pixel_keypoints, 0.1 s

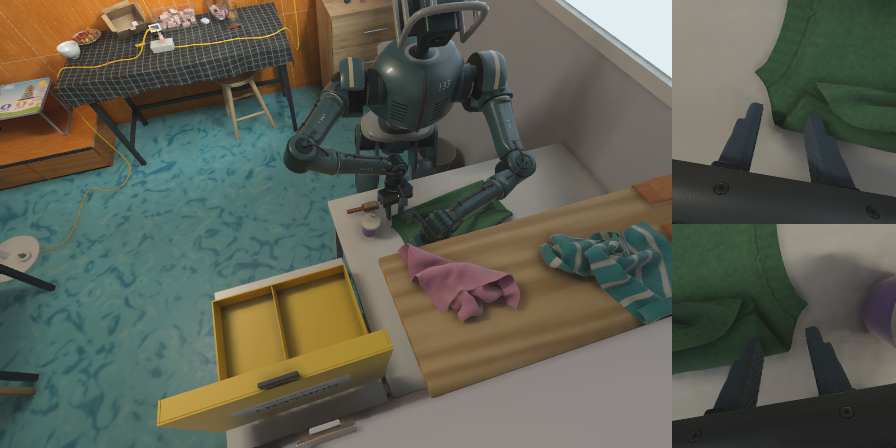R 211 -36 1094, 13 68 72, -91 36 -18, 38. L 282 90 1017, 0 44 90, 91 -37 18, 37. Base. Camera 1730, -3 -50 -86

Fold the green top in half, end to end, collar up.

R558449510 L592520511589536510574546510 B500500500
